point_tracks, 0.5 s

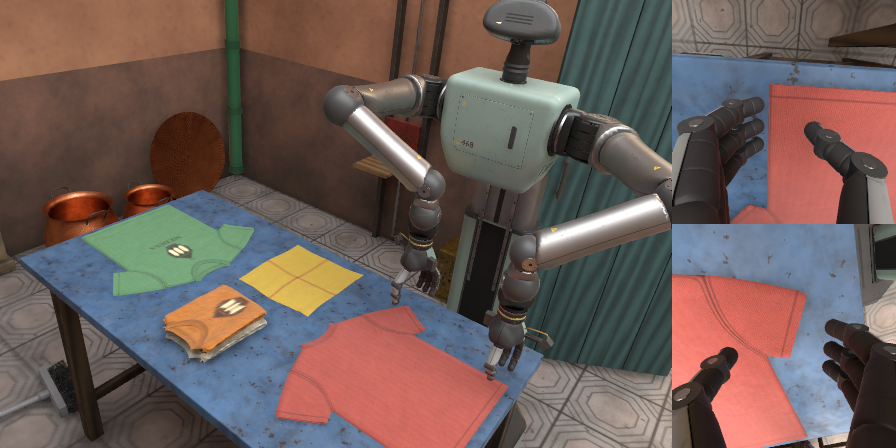R 200 179 1409, -6 87 49, 82 -24 53, 86, tips 0 -56 145, 23 47 146, 0 47 146, -23 47 146. L 369 327 1231, -5 87 48, -64 34 -69, 39, tips 0 30 145, 23 -28 147, 0 -28 147, -23 -28 147. Base. Camera 1716, 6 -87 -48
0: (417.7, 252.6, 1.351)
1: (396.1, 297.5, 1.381)
2: (426.1, 285.3, 1.437)
3: (0.000, -0.056, 0.145)
4: (0.023, 0.047, 0.146)
5: (0.000, 0.047, 0.146)
6: (-0.023, 0.047, 0.146)
10: (507.3, 324.8, 1.173)
11: (490.6, 372.6, 1.210)
12: (501.8, 359.0, 1.251)
13: (0.000, 0.030, 0.145)
14: (0.023, -0.028, 0.147)
15: (0.000, -0.028, 0.147)
16: (-0.023, -0.028, 0.147)
base: (0.000, 0.000, 0.000)

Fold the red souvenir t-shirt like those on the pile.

0: (416.4, 260.1, 1.362)
1: (400.1, 302.5, 1.401)
2: (420.1, 294.1, 1.439)
3: (0.000, -0.039, 0.145)
4: (0.023, 0.030, 0.146)
5: (0.000, 0.030, 0.146)
6: (-0.023, 0.030, 0.146)
10: (507.1, 324.7, 1.173)
11: (490.5, 372.7, 1.210)
12: (501.8, 358.9, 1.252)
